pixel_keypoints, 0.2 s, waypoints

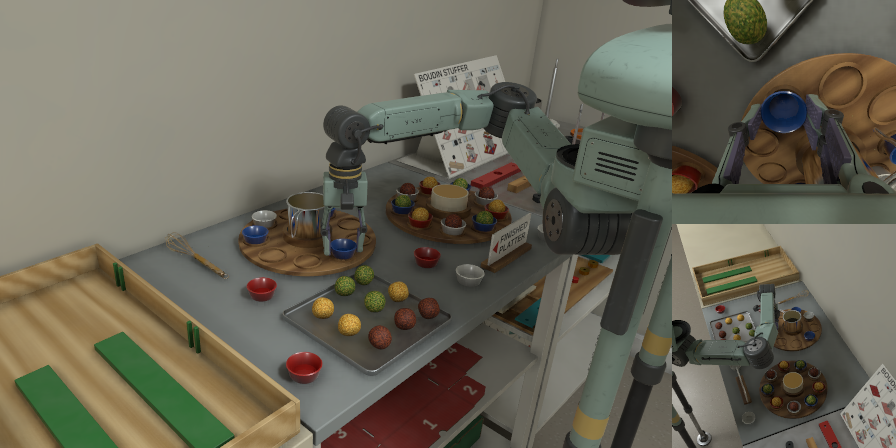R 15 39 1216, -2 89 45, -100 0 -4, 53. Base. Camera 1445, 2 -89 -45

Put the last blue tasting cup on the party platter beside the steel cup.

R508448501526529501486529500 B500500500
